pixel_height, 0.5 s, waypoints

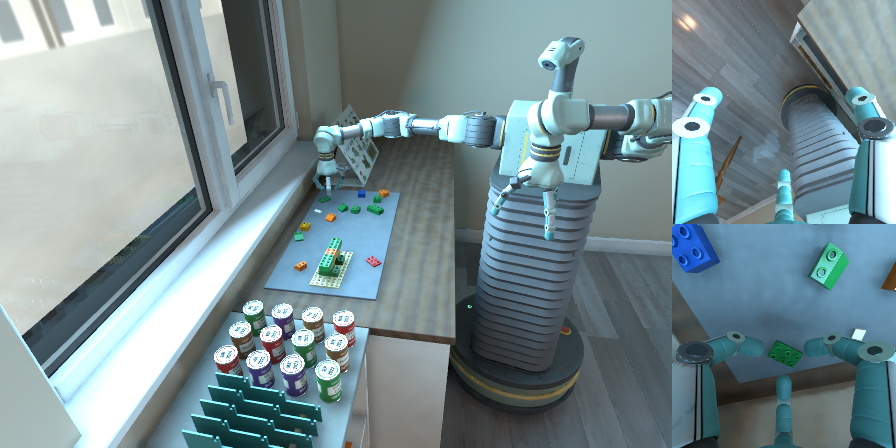R -81 786 1583, 0 100 0, -86 0 -51, 48, tips 0 -32 133, 27 16 133, -28 16 132. L 430 522 855, 0 100 0, -89 0 45, 142, tips 0 82 147, 71 -41 147, -71 -41 147. Base. Camera 841, -4 51 86, 100 7 0

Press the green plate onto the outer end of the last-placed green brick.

R328192047500499500501t500501501i501500500m500500500 L532215319500500500500 B500500500
